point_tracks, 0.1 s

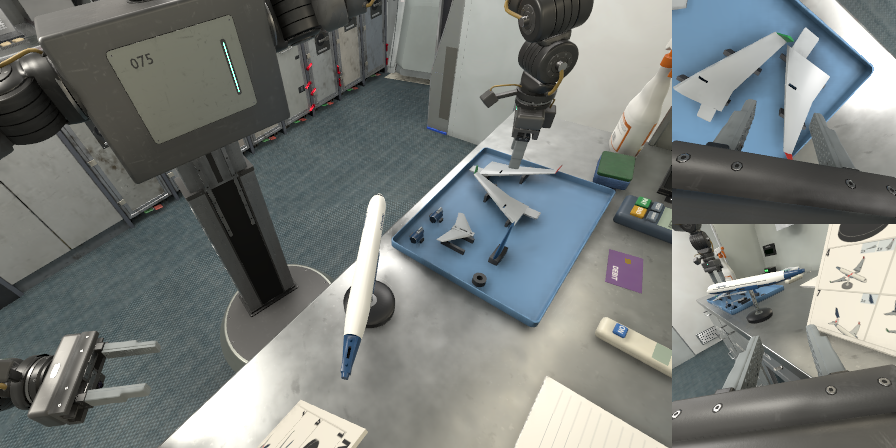R -272 204 489, 99 -9 8, 12 71 -70, 50. L 401 -157 769, 11 69 72, 38 -70 61, 62. Base. Camera 574, -11 -69 -72
0: (54.2, 377.9, 0.480)
1: (149.9, 343.5, 0.514)
2: (136.9, 392.9, 0.465)
10: (531.2, 102.1, 0.682)
11: (516.2, 142.4, 0.794)
12: (513.8, 163.5, 0.744)
base: (0.000, 0.000, 0.000)

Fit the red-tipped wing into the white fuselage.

0: (54.1, 378.3, 0.480)
1: (149.8, 343.9, 0.514)
2: (136.8, 393.3, 0.465)
10: (534.9, 102.1, 0.698)
11: (519.0, 141.3, 0.810)
12: (519.6, 162.4, 0.759)
